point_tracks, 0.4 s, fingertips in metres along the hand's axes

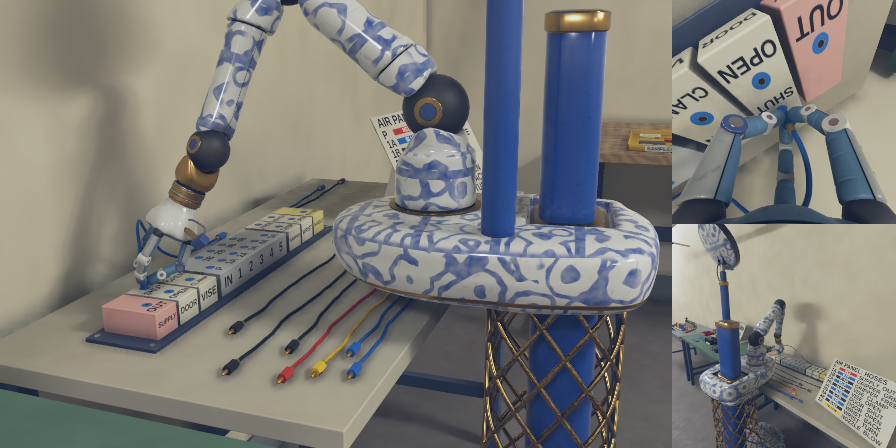R -333 93 1362, -45 88 14, -86 -40 -31, 8, tips 0 -8 144, 12 7 146, -11 10 146. Base. Camera 530, -3 -96 -27
0: (175.1, 215.7, 1.345)
1: (153.6, 278.6, 1.366)
2: (138.7, 272.7, 1.357)
3 thumb: (0.000, -0.008, 0.144)
4 index: (0.012, 0.007, 0.146)
5 middle: (-0.011, 0.010, 0.146)
base: (0.000, 0.000, 0.000)

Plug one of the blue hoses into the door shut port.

0: (175.4, 209.5, 1.342)
1: (155.5, 273.2, 1.364)
2: (138.1, 266.3, 1.354)
3 thumb: (0.000, -0.011, 0.144)
4 index: (0.014, 0.008, 0.146)
5 middle: (-0.012, 0.010, 0.146)
